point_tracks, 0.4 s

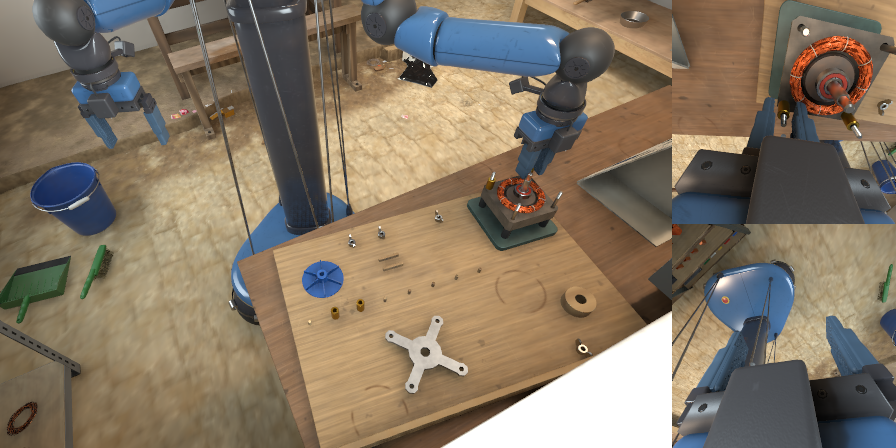R -386 -167 738, 6 61 79, -100 6 3, 94. L 374 -107 732, 6 61 79, -96 27 -13, 23. Base. Camera 635, -6 -61 -79
0: (101.9, 80.3, 0.644)
1: (164.6, 134.7, 0.736)
2: (106.8, 138.6, 0.740)
10: (554.2, 114.6, 0.637)
11: (520.0, 169.8, 0.729)
12: (539.9, 164.3, 0.735)
base: (0.000, 0.000, 0.000)

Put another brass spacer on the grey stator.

0: (101.8, 80.3, 0.644)
1: (164.5, 134.7, 0.736)
2: (106.8, 138.6, 0.740)
10: (558.9, 98.5, 0.607)
11: (522.4, 158.2, 0.698)
12: (543.2, 152.5, 0.704)
